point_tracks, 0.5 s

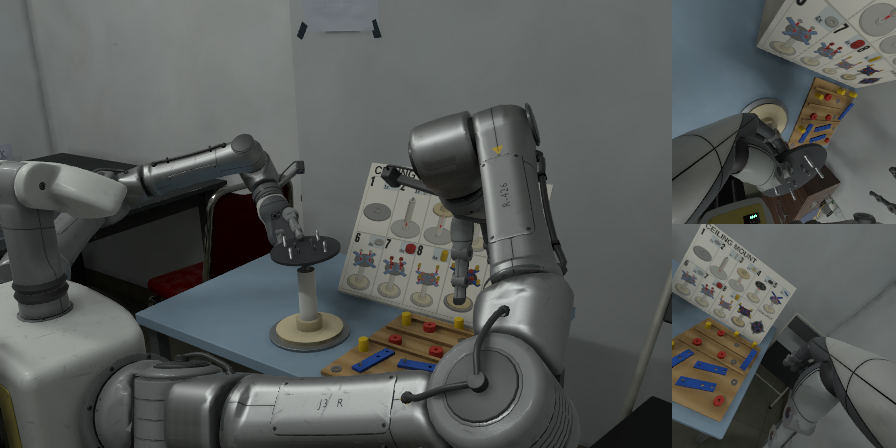R 200 78 932, 4 95 31, 68 -26 68, 104, tips 9 -10 133, 25 112 135, 7 113 135, -11 113 131. L -72 28 1302, 29 21 -93, -22 -93 -28, 0, tips 19 -50 132, 26 -68 134, 7 -66 133, -11 -47 60. Base. Camera 611, -5 -95 -31
0: (480.2, 196.1, 0.894)
1: (453.3, 293.3, 0.889)
2: (500.9, 265.5, 0.974)
3: (0.009, -0.010, 0.133)
4: (0.025, 0.112, 0.135)
5: (0.007, 0.113, 0.135)
6: (-0.011, 0.113, 0.131)
10: (284.8, 224.1, 1.414)
11: (296.8, 232.5, 1.299)
12: (299.3, 242.1, 1.305)
13: (0.019, -0.050, 0.132)
14: (0.026, -0.068, 0.134)
15: (0.007, -0.066, 0.133)
16: (-0.011, -0.047, 0.060)
base: (0.000, 0.000, 0.000)

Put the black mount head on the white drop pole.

0: (479.9, 195.9, 0.894)
1: (453.1, 293.2, 0.889)
2: (500.7, 265.3, 0.974)
10: (284.9, 227.5, 1.417)
11: (296.9, 235.9, 1.302)
12: (299.4, 245.4, 1.307)
13: (0.016, -0.078, 0.116)
14: (0.024, -0.057, 0.131)
15: (0.006, -0.058, 0.131)
